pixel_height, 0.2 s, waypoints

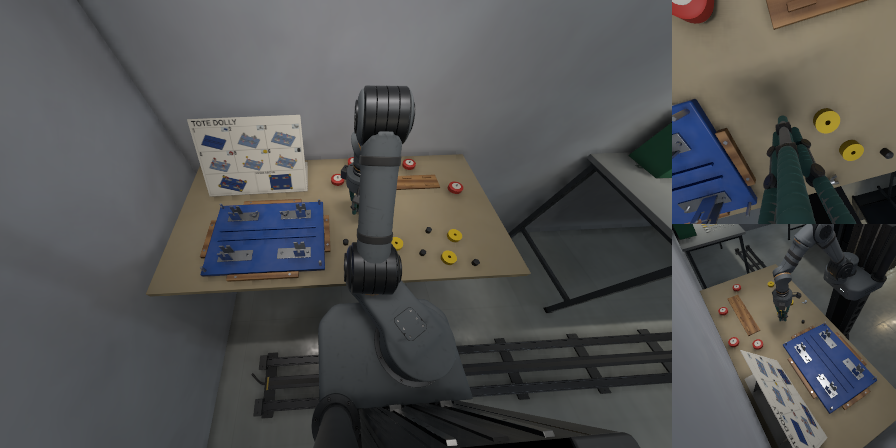R 84 677 529, 0 100 0, 87 0 50, 17. Base. Camera 734, 0 83 56, 100 0 0

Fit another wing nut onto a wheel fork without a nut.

R349207086499489500483
